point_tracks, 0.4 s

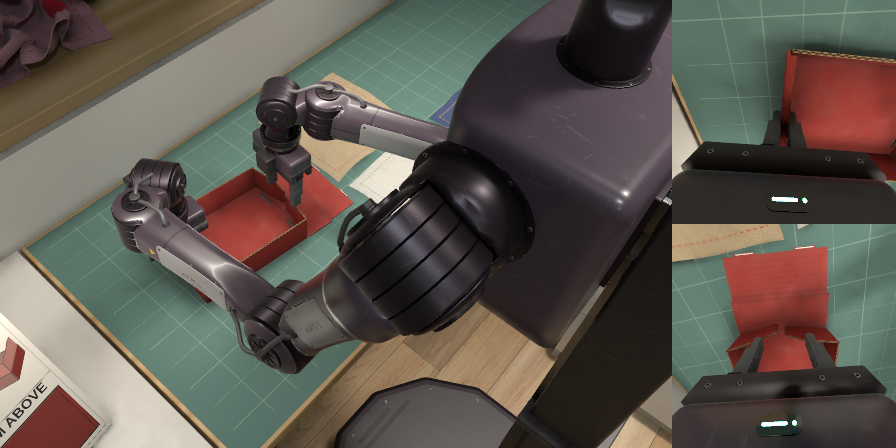R -98 -66 1202, -3 62 79, 65 61 -45, 61. L -273 64 1130, -3 61 79, 75 -51 42, 9. Base. Camera 979, 3 -61 -79
0: (280.3, 141.5, 1.107)
1: (269.3, 175.1, 1.220)
2: (296.0, 200.3, 1.184)
10: (167.4, 217.7, 1.034)
11: (186.4, 255.4, 1.136)
12: (172.4, 264.1, 1.124)
base: (0.000, 0.000, 0.000)

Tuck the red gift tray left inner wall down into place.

0: (279.4, 141.6, 1.109)
1: (268.5, 175.0, 1.221)
2: (295.1, 200.2, 1.185)
10: (169.6, 223.3, 1.047)
11: (188.0, 260.7, 1.147)
12: (175.9, 268.3, 1.137)
